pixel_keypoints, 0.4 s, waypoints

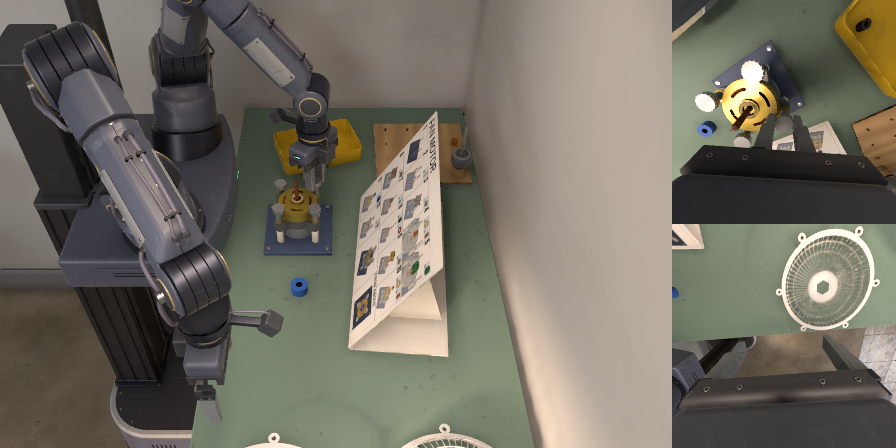R -168 219 937, 0 69 73, 0 73 -69, 110. L -46 -94 1419, 0 69 73, 58 -59 56, 24. Base. Camera 1086, 0 -69 -73

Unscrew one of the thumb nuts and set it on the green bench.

R371655500388669500377788500 L478348486483412481475418493 B500500500
